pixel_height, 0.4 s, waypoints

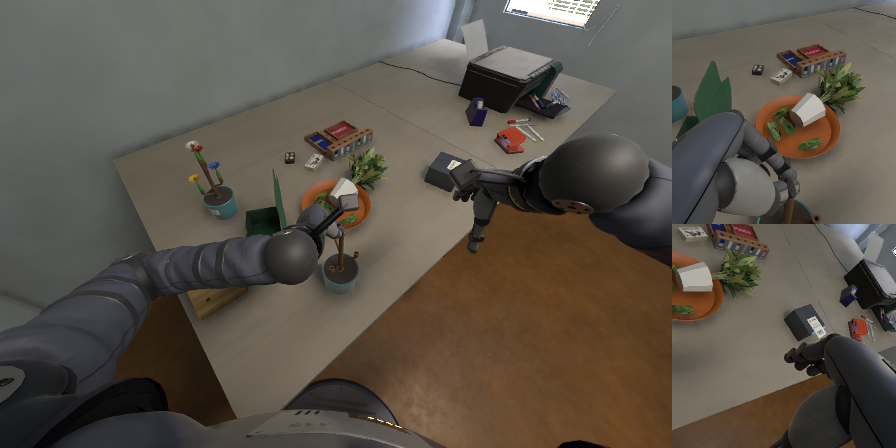R 236 355 290, 0 100 0, 12 0 99, 96, tips 15 -12 123, 21 106 124, 4 106 125, -13 107 122, -28 104 102. L 8 437 325, 53 80 27, 45 0 -89, 0, tips 15 -41 124, 17 -52 126, 6 -44 72, -10 -41 64, -21 -39 58. Base. Camera 683, 0 79 62, 100 0 0

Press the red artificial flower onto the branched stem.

R465218328 L329224253500500500517t499520500i498480501m500500502r500500501l500499500 B500500500
